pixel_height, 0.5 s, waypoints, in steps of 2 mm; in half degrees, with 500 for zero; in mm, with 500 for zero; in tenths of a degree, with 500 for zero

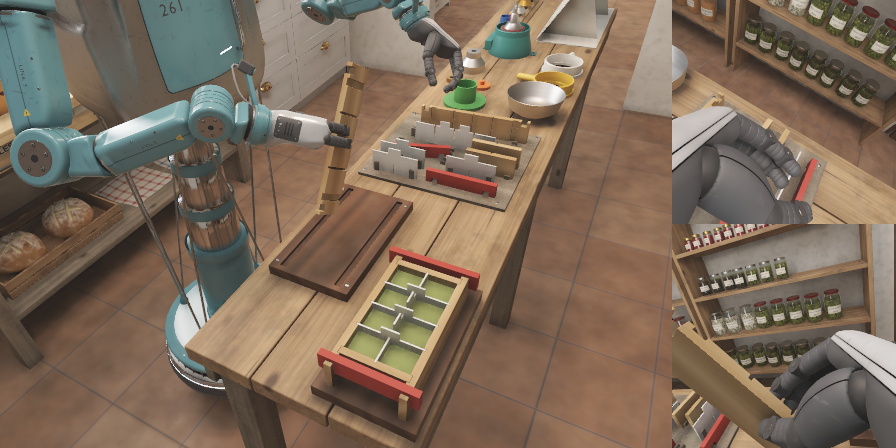R -24 454 795, 52 56 64, 80 -6 -59, 7, tips 15 34 124, 24 56 125, 6 57 125. L 188 462 1004, -11 59 -80, -89 -41 -18, 23, tips 15 -28 125, 24 -66 126, 7 -65 125. Base. Camera 1479, -4 63 77, 100 6 0

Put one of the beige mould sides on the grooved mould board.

R325157488450498536493t503512496i498492497m500495498 L460081490554463512501i500500500m500501500 B500500500
